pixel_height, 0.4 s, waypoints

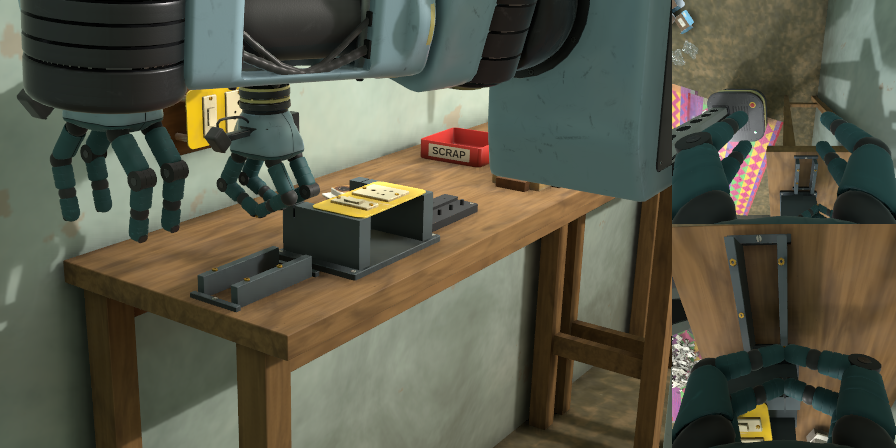R -80 370 1170, 2 100 0, -78 1 62, 0, tips 19 -6 109, 19 7 109, -19 6 108, -19 -6 109. L -193 270 874, 0 100 0, -78 0 62, 75, tips 19 46 131, 19 -45 131, -19 -45 131, -19 45 131. Base. Camera 434, 0 31 95, 100 0 0

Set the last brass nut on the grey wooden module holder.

R256253026500499502500t500504497i500493495m500495496r500506496 L119211164500500500499t500500500i500500500m500500500r500500500 B500499500
